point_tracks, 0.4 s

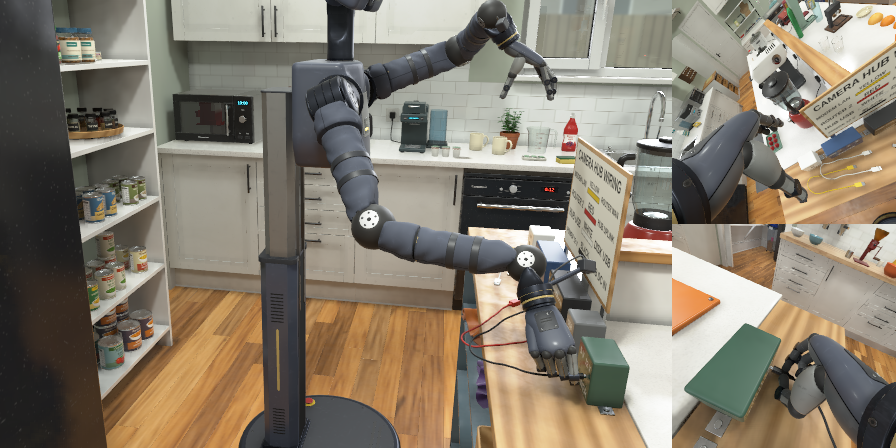R 421 280 1041, 33 91 24, -14 30 -94, 0, tips 17 37 106, 19 56 108, 6 46 62, -10 43 56, -22 42 51. L 491 -332 1497, -1 95 30, -99 -6 16, 96, tips 15 12 123, 21 -106 124, 4 -106 125, -13 -107 122, -28 -104 102. Base. Camera 607, 1 -95 -30
0: (554.3, 321.0, 1.013)
1: (569.0, 376.5, 1.051)
2: (571.7, 382.7, 1.032)
3: (0.017, 0.037, 0.106)
4: (0.019, 0.056, 0.108)
5: (0.006, 0.046, 0.062)
6: (-0.010, 0.043, 0.056)
7: (-0.022, 0.042, 0.051)
10: (531.3, 45.3, 1.461)
11: (502.7, 93.4, 1.507)
12: (549.5, 94.7, 1.488)
13: (0.015, 0.012, 0.123)
14: (0.021, -0.106, 0.124)
15: (0.004, -0.106, 0.125)
16: (-0.013, -0.107, 0.122)
17: (-0.028, -0.104, 0.102)
base: (0.000, 0.000, 0.000)

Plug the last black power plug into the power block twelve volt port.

0: (561.5, 318.0, 1.012)
1: (576.7, 373.4, 1.050)
2: (579.5, 379.5, 1.031)
3: (0.022, 0.060, 0.089)
4: (0.024, 0.034, 0.089)
5: (0.006, 0.046, 0.063)
6: (-0.010, 0.043, 0.055)
10: (532.0, 45.6, 1.462)
11: (503.3, 93.6, 1.507)
12: (550.1, 95.0, 1.489)
